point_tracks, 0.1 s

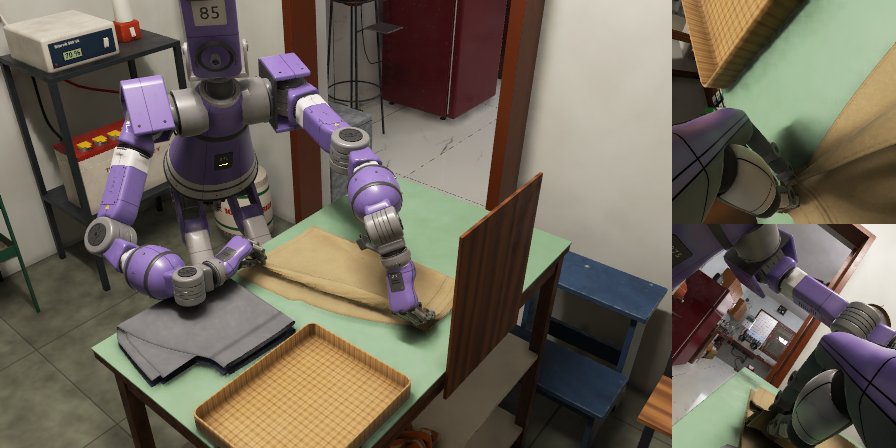R -201 84 1591, 46 25 85, 40 -91 6, 0, tips 15 36 125, 21 51 126, 8 52 127, -13 47 121. L 184 197 1411, 60 53 60, 20 -83 53, 0, tips 17 -40 125, 22 -55 127, 2 -50 127, -12 -47 122. Base. Camera 1766, -2 -84 -54
0: (223.6, 246.5, 1.489)
1: (251.6, 261.1, 1.590)
2: (255.0, 253.6, 1.591)
3: (0.015, 0.036, 0.125)
4: (0.021, 0.051, 0.126)
5: (0.008, 0.052, 0.127)
6: (-0.013, 0.047, 0.121)
10: (389.1, 287.5, 1.339)
11: (420.1, 309.1, 1.416)
12: (419.0, 317.3, 1.406)
13: (0.017, -0.040, 0.125)
14: (0.022, -0.055, 0.127)
15: (0.002, -0.050, 0.127)
16: (-0.012, -0.047, 0.122)
base: (0.000, 0.000, 0.000)

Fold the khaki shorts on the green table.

0: (222.1, 250.1, 1.487)
1: (250.4, 263.6, 1.590)
2: (253.6, 256.1, 1.591)
3: (0.020, 0.073, 0.107)
4: (0.019, 0.027, 0.114)
5: (0.005, 0.037, 0.119)
6: (-0.012, 0.047, 0.122)
10: (387.7, 290.1, 1.340)
11: (419.2, 311.0, 1.417)
12: (418.0, 319.3, 1.406)
13: (0.020, -0.078, 0.105)
14: (0.019, -0.031, 0.115)
15: (0.005, -0.036, 0.119)
